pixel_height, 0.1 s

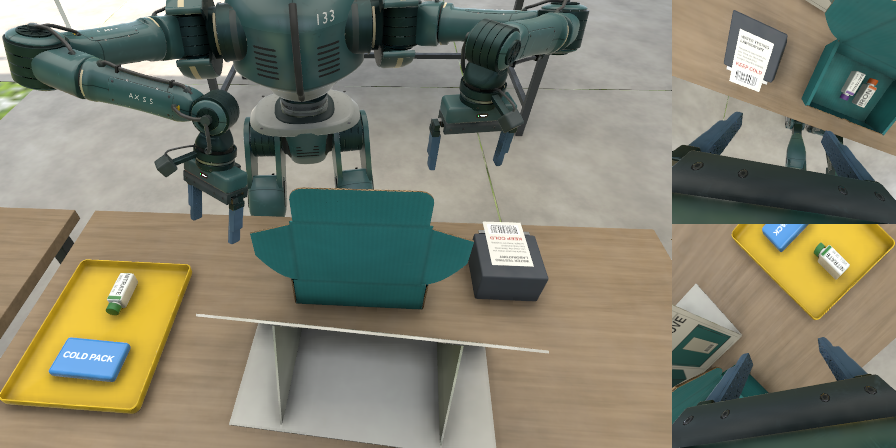R -235 570 548, -18 95 -25, -80 1 60, 91. L 220 494 624, 0 100 0, -100 0 -7, 110. Base. Camera 731, -2 72 69, 100 3 0

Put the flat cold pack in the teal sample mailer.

R182243149500526500500 L464159237 B500500500
